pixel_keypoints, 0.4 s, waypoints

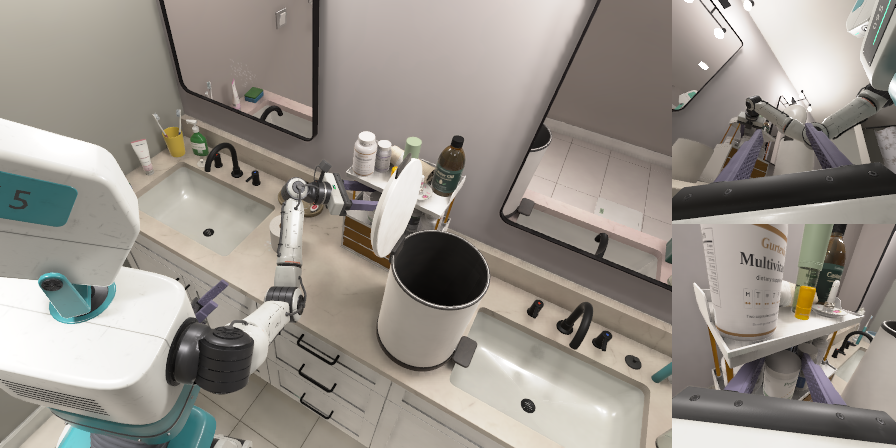R 127 -79 1233, 92 4 39, 25 72 -65, 65. L -327 196 1170, 69 -58 -43, -10 51 -86, 78. Camera 1104, 4 -68 -73

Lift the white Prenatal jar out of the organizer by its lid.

R497450487532443484539467492 L358636500
